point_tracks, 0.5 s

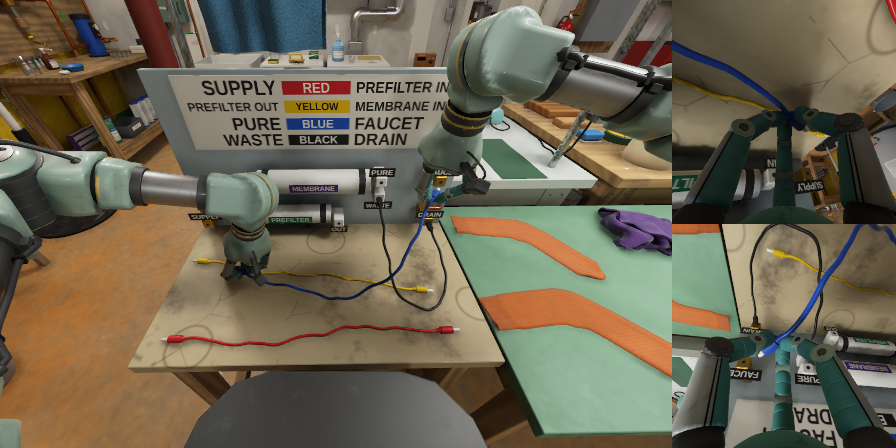R 177 -57 488, -1 57 82, -93 -31 21, 4, tips 0 -21 145, 4 1 146, -6 1 147. L -207 102 591, -28 61 74, -54 54 -65, 6, tips 0 22 145, 5 -1 146, -5 -2 147. Base. Head 0 41. Camera 528, 0 -75 -66
0: (452.2, 140.8, 0.389)
1: (434.5, 195.1, 0.485)
2: (421.7, 191.4, 0.490)
3: (0.000, -0.021, 0.145)
4: (0.004, 0.001, 0.146)
5: (-0.006, 0.001, 0.147)
10: (246.7, 237.3, 0.502)
11: (240.9, 270.6, 0.582)
12: (249.6, 263.3, 0.599)
13: (0.000, 0.022, 0.145)
14: (0.005, -0.001, 0.146)
15: (-0.005, -0.002, 0.147)
base: (0.000, 0.000, 0.000)
head: (-0.001, 0.720)

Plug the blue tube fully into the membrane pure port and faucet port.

0: (472.8, 131.9, 0.379)
1: (455.8, 190.6, 0.475)
2: (424.1, 183.7, 0.480)
3: (0.000, 0.008, 0.127)
4: (-0.033, -0.019, 0.107)
5: (0.033, -0.019, 0.106)
10: (245.4, 191.5, 0.434)
11: (234.1, 239.5, 0.508)
12: (258.0, 224.6, 0.544)
13: (0.000, -0.009, 0.127)
14: (-0.031, 0.018, 0.109)
15: (0.033, 0.019, 0.107)
head: (0.000, 0.720)
